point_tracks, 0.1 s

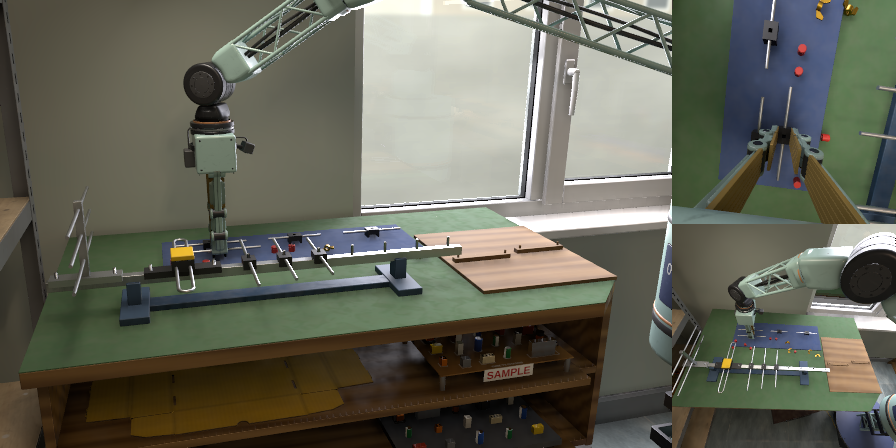R -256 38 1416, 0 96 29, 27 28 -92, 23. Base. Camera 1293, 0 -96 -29
0: (214.6, 186.7, 1.380)
1: (216.4, 237.2, 1.435)
2: (218.5, 243.3, 1.396)
base: (0.000, 0.000, 0.000)

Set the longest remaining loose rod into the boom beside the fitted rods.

0: (214.8, 182.4, 1.377)
1: (217.1, 234.7, 1.422)
2: (218.1, 237.5, 1.403)
